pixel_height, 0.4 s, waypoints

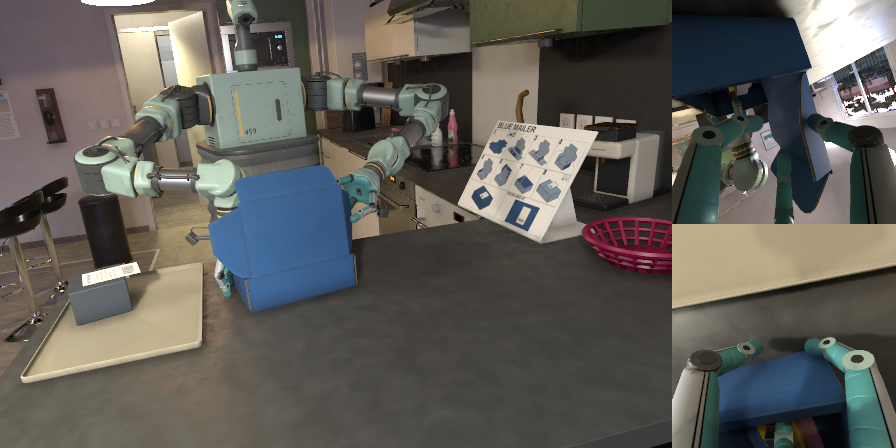R -260 432 977, -5 100 -6, 42 7 90, 54, tips 0 -35 147, 31 18 147, -30 17 147. L -17 301 1036, -54 36 -76, 83 14 -53, 57, tips 0 38 147, 31 -18 146, -31 -18 147. Base. Camera 451, -3 30 95, 100 9 0

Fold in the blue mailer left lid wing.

R237288009500500503513t500500500i499501499m481508503 L318215155502487504496t500494499i500500500m500500500 B500500500
